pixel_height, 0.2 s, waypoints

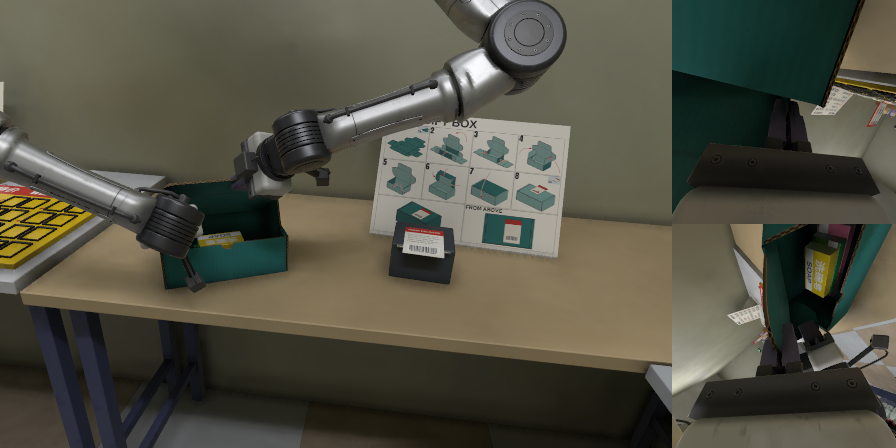R -146 260 716, -61 57 55, 22 79 -58, 3. L -283 348 711, -36 41 84, -90 9 -43, 2. Base. Camera 457, 2 42 91, 100 -5 0

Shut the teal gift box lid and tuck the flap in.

R243182196499500500498 L167225109500500500524 B500500500
